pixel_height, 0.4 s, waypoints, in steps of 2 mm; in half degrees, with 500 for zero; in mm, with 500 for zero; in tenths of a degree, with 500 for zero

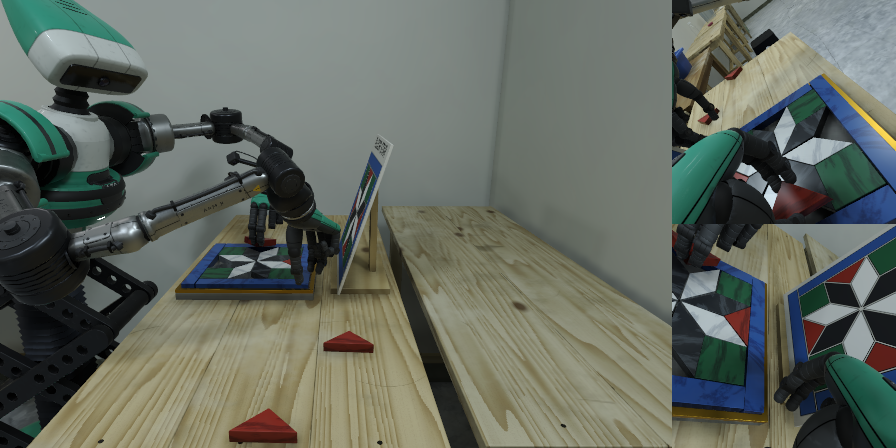R -50 292 719, 0 100 0, 43 1 90, 42, tips 15 18 124, 23 75 125, 6 75 125, -10 40 66, -21 39 60. L -174 297 933, -9 99 -9, -2 9 100, 26, tips 15 -27 124, 24 -68 125, 7 -68 125, -10 -42 56, -22 -42 51. Base. Camera 1155, 0 27 96, 100 0 0

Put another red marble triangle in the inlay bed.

R306268432t500500500i500500500m500500500r500500500l500500500 L258235429500500500485t501488497i499506499m500508497r500500500l501501501 B502493500
